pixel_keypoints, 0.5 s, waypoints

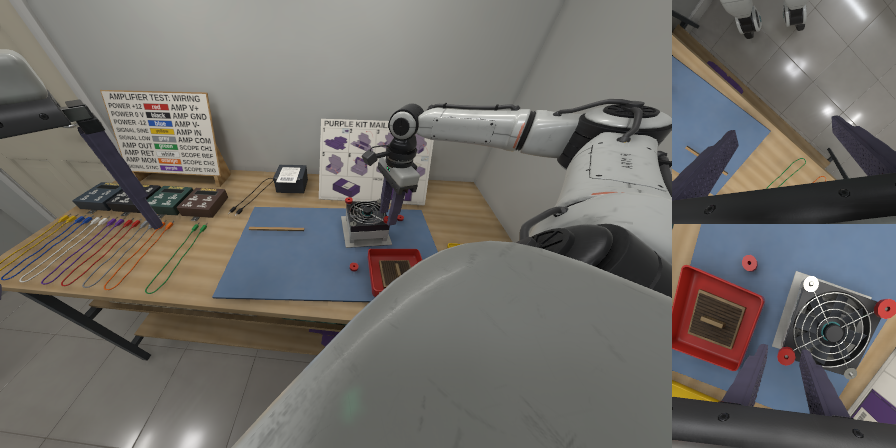R 151 -27 651, 0 73 68, -25 -66 71, 44. L -280 26 244, 0 73 68, -69 50 -53, 128. Base. Head -47 43. Camera 548, 0 -73 -68

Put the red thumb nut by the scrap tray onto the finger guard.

R538447396544510426521498394 L127370500 B500500500
